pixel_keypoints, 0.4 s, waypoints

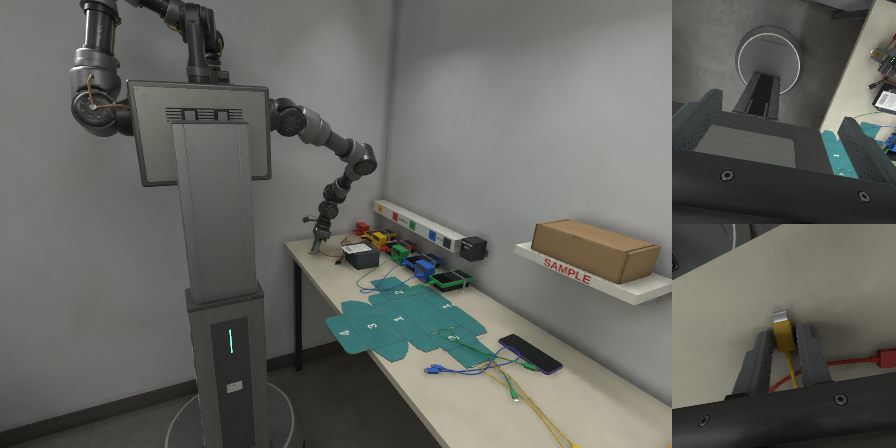R -102 126 1602, -32 92 23, -24 -32 92, 24. L -428 -408 1202, -3 95 32, 90 -11 41, 110. Base. Camera 653, 3 -95 -32

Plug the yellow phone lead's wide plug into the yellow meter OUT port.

R485504501478540507477538494 L375270501397326501358325501 B500500500
